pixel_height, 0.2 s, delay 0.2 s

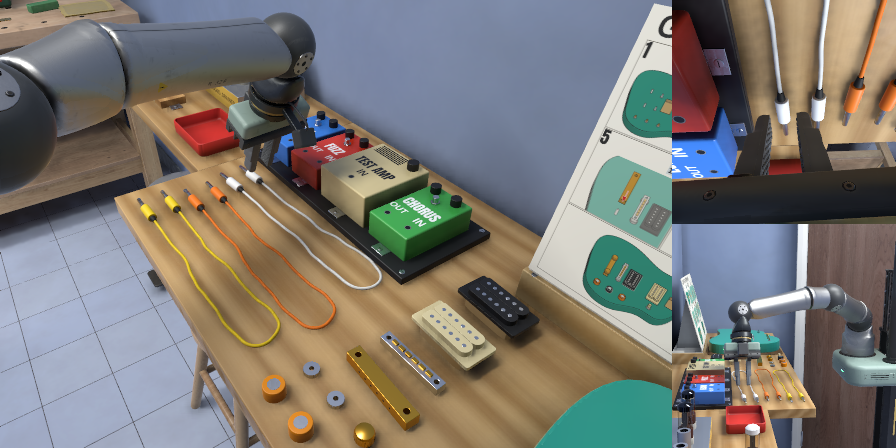R -121 407 708, -26 91 32, -77 0 -64, 21. Camera 458, 0 60 80, 100 0 0

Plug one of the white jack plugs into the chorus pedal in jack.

R258160048501500500500
